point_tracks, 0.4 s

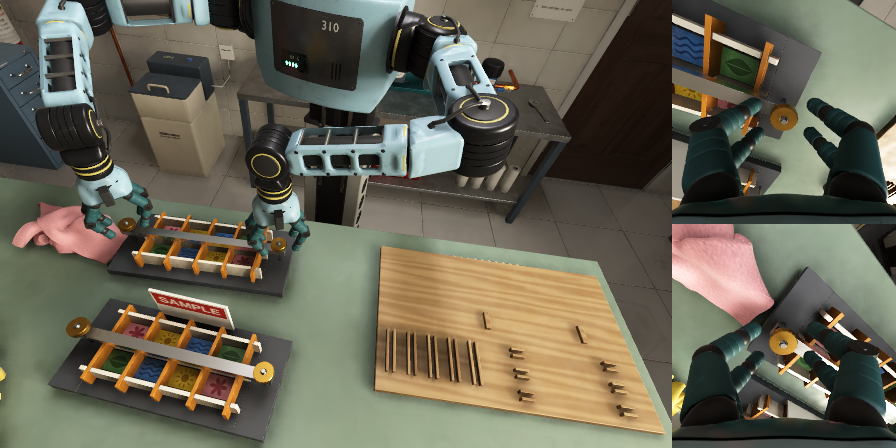R -429 -6 710, -7 66 75, 85 -36 39, 47, tips 19 -31 131, 19 31 131, -19 31 131, -19 -31 131. L -116 34 704, -8 66 75, 97 -14 22, 46, tips 19 31 131, 19 -31 131, -19 -31 131, -19 31 131. Base. Camera 1500, 7 -66 -75
0: (98.5, 175.2, 0.620)
1: (106.3, 225.9, 0.697)
2: (141.8, 214.4, 0.723)
3: (0.019, -0.031, 0.131)
4: (0.019, 0.031, 0.131)
5: (-0.019, 0.031, 0.131)
6: (-0.019, -0.031, 0.131)
10: (274.3, 197.6, 0.614)
11: (293.9, 237.4, 0.711)
12: (260.8, 242.4, 0.697)
13: (0.019, 0.031, 0.131)
14: (0.019, -0.031, 0.131)
15: (-0.019, -0.031, 0.131)
16: (-0.019, 0.031, 0.131)
base: (0.000, 0.000, 0.000)

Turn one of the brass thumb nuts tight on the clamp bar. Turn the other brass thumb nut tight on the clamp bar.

0: (90.2, 133.6, 0.587)
1: (99.5, 191.6, 0.665)
2: (136.8, 180.8, 0.690)
10: (275.8, 157.1, 0.582)
11: (296.3, 204.6, 0.679)
12: (261.3, 209.1, 0.664)
14: (0.019, -0.032, 0.131)
